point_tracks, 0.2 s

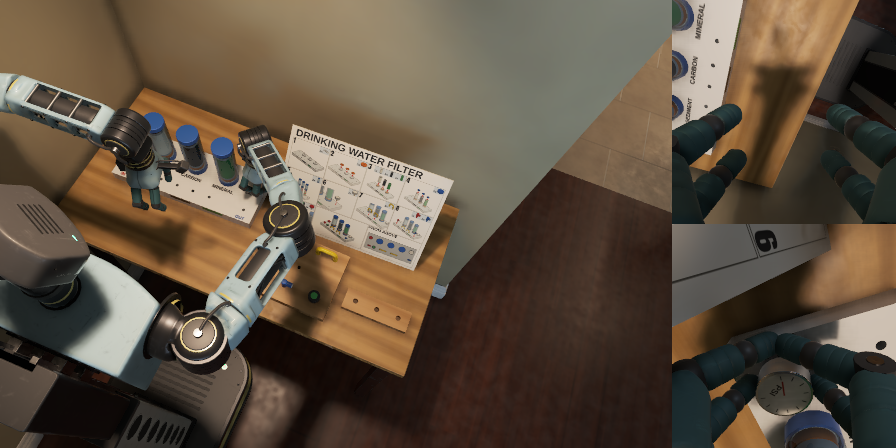R -209 -107 1421, -8 41 91, -61 70 -37, 0, tips 19 -9 125, 19 2 122, -19 25 131, -19 -25 130. L -392 -72 1115, -7 42 91, -4 91 -42, 56, tips 19 36 130, 19 -36 131, -19 -36 131, -19 36 131. Base. Camera 1322, 8 -41 -91
0: (257.2, 162.3, 1.312)
1: (262.3, 182.3, 1.425)
2: (257.5, 187.2, 1.417)
3: (0.019, -0.009, 0.125)
4: (0.019, 0.002, 0.122)
5: (-0.019, 0.025, 0.131)
6: (-0.019, -0.025, 0.130)
10: (140.5, 161.5, 1.006)
11: (152.3, 205.7, 1.099)
12: (158.8, 175.3, 1.131)
13: (0.019, 0.036, 0.130)
14: (0.019, -0.036, 0.131)
15: (-0.019, -0.036, 0.131)
16: (-0.019, 0.036, 0.131)
base: (0.000, 0.000, 0.000)

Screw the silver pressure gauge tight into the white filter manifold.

0: (254.2, 163.8, 1.309)
1: (264.8, 183.4, 1.423)
2: (249.3, 189.0, 1.412)
3: (0.019, -0.024, 0.131)
4: (0.019, 0.023, 0.131)
5: (-0.019, 0.023, 0.131)
6: (-0.019, -0.023, 0.131)
10: (140.6, 161.5, 1.006)
11: (152.3, 205.8, 1.099)
12: (158.8, 175.2, 1.131)
13: (0.019, 0.037, 0.130)
14: (0.019, -0.037, 0.131)
16: (-0.019, 0.035, 0.131)
